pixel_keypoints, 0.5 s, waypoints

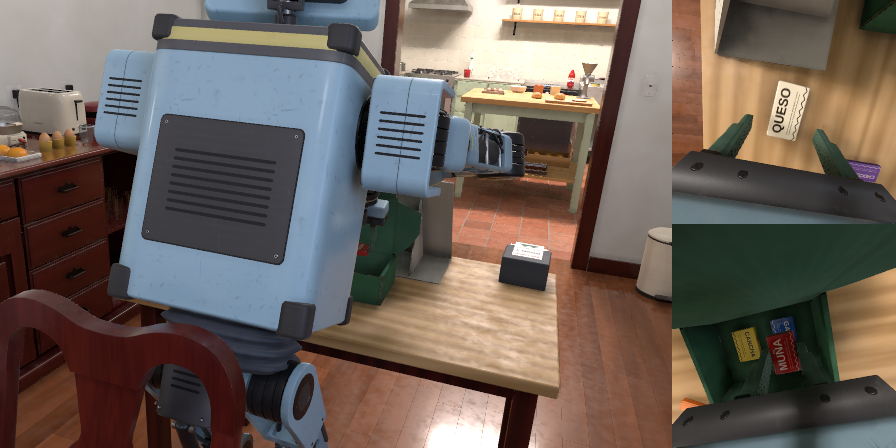R 66 52 1455, -1 88 47, 95 16 -28, 35. L -187 -18 1724, 10 97 24, -43 26 -87, 83. Base. Camera 619, 5 -95 -32

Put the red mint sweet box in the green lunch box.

R526496515515556513533561515 L435440497
